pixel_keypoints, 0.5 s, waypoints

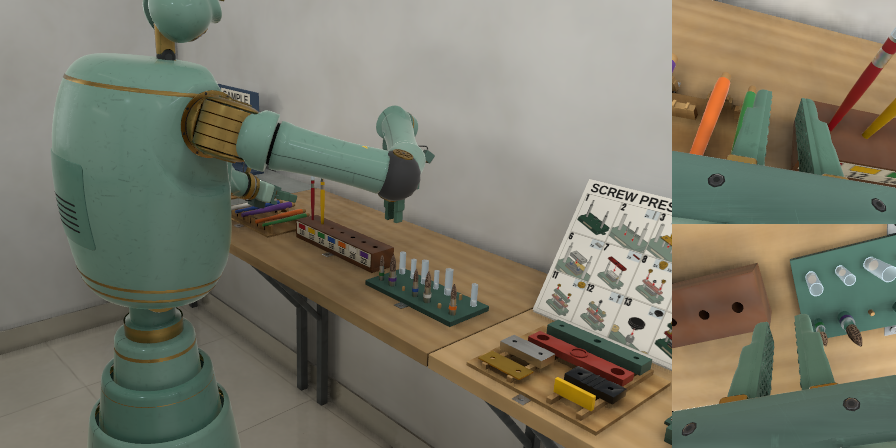R 133 -19 1587, -1 94 33, 62 27 -74, 19. L -126 -73 1848, 72 17 67, 62 26 -74, 21. Base. Camera 647, 1 -94 -33

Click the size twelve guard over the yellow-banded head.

R603475446594549447606557446 L417445500457461500448456500 B500500500
